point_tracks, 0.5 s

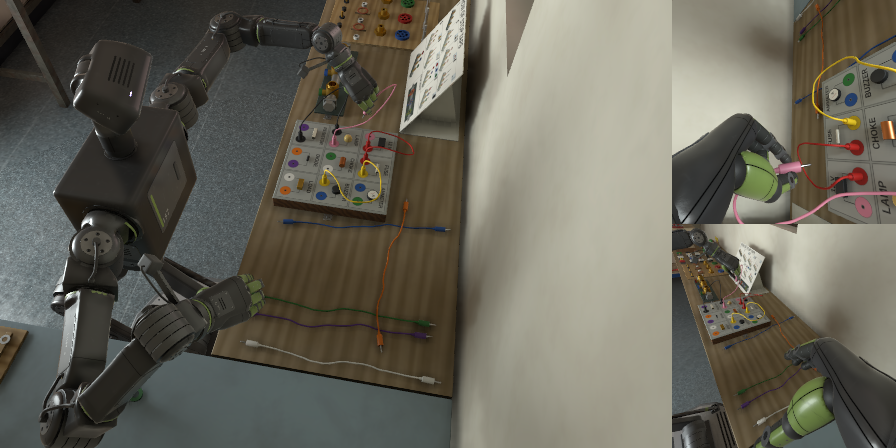R -207 129 973, -26 15 95, 87 -39 30, 96, tips 15 -12 123, 21 106 124, 4 106 125, -13 107 122, -28 104 102. L 87 -324 1506, 40 39 83, -43 -72 55, 2, tips 15 -34 125, 16 -58 126, 7 -45 63, -10 -43 56, -22 -41 51. Base. Camera 1247, 2 -59 -81
0: (225.2, 291.8, 0.859)
1: (190.5, 307.9, 0.956)
2: (250.2, 280.3, 0.990)
3: (0.015, -0.012, 0.123)
4: (0.021, 0.106, 0.124)
5: (0.004, 0.106, 0.125)
6: (-0.013, 0.107, 0.122)
7: (-0.028, 0.104, 0.102)
10: (349.8, 81.3, 1.407)
11: (364.0, 105.1, 1.512)
12: (367.7, 110.0, 1.500)
13: (0.015, -0.034, 0.125)
14: (0.016, -0.058, 0.126)
15: (0.007, -0.045, 0.063)
16: (-0.010, -0.043, 0.056)
17: (-0.022, -0.041, 0.051)
base: (0.000, 0.000, 0.000)

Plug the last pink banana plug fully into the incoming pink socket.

0: (225.1, 291.6, 0.859)
1: (190.5, 307.8, 0.956)
2: (250.2, 280.1, 0.991)
10: (344.2, 96.0, 1.527)
11: (367.6, 114.5, 1.617)
12: (369.4, 118.8, 1.605)
13: (0.016, -0.044, 0.122)
14: (0.017, -0.049, 0.123)
16: (-0.011, -0.044, 0.056)
17: (-0.021, -0.041, 0.052)
